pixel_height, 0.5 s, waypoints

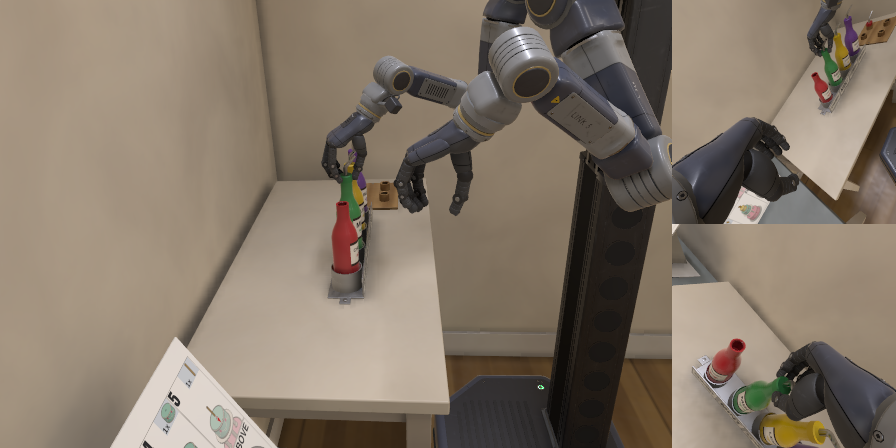R -5 446 1153, -1 100 0, -98 -1 -18, 20, tips 16 30 124, 22 64 126, 3 66 126, -13 58 121, -28 60 109. L 128 340 746, 0 100 0, 82 0 -57, 37, tips 15 -20 124, 21 -73 126, 4 -73 126, -12 -73 122, -27 -75 109. Base. Camera 675, -3 44 90, 100 7 0

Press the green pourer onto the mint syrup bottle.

R346180217500500500485t503531487i498480493m502488496r500500500l500500500 L437202334500500500501t500500500i500499500m500500500r500500500l500500500 B500500500
